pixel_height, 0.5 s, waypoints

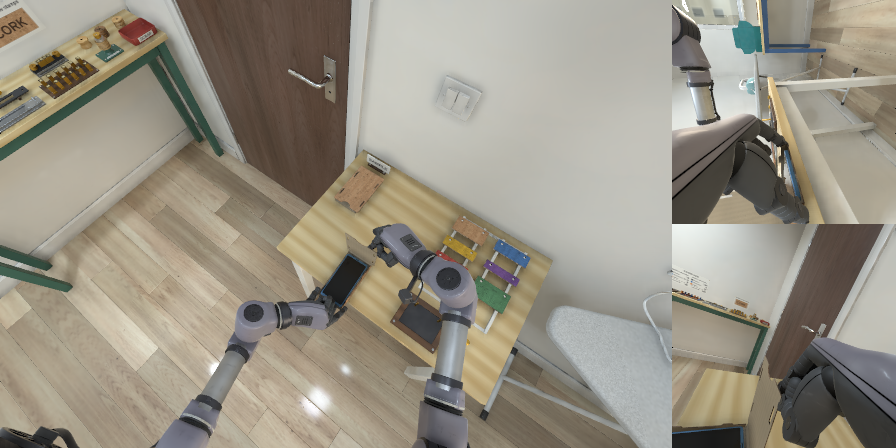R 91 697 264, -42 88 24, -37 -41 83, 0, tips 21 44 80, 20 45 124, 5 43 75, -11 40 66, -27 38 60. L -16 834 158, 48 56 67, -85 9 52, 51, tips 14 -2 126, 25 -92 128, 5 -44 63, -12 -43 55, -28 -40 51. Base. Head 18 65. Camera 846, 0 91 42, 100 0 0

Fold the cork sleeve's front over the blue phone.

R362255128504494500500t500501500i500501500m500500501r500500500l500500500 L329299012500500500485t501489501i499511501m500500500r500500500l500500500 B500500500 E500500
